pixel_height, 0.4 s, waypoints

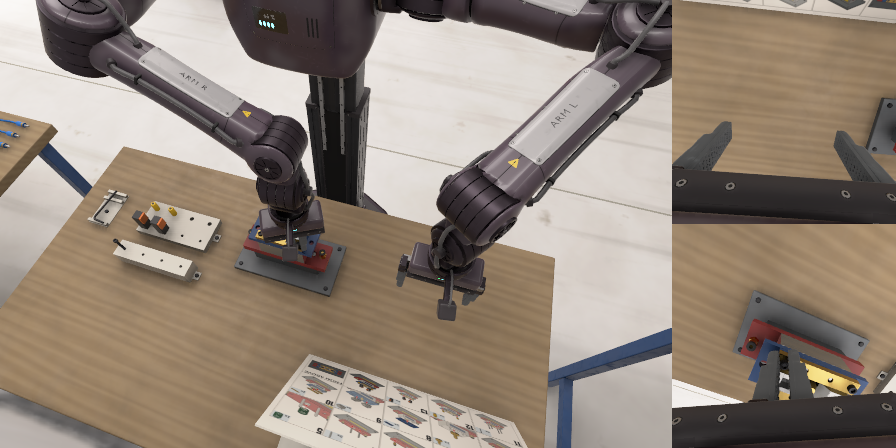R -96 706 352, 0 100 0, -98 0 -18, 9. L 160 685 248, 0 100 0, -95 0 31, 110. Base. Camera 857, -2 87 49, 100 3 0

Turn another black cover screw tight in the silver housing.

R295244151500587501510 L432288172 B500500500
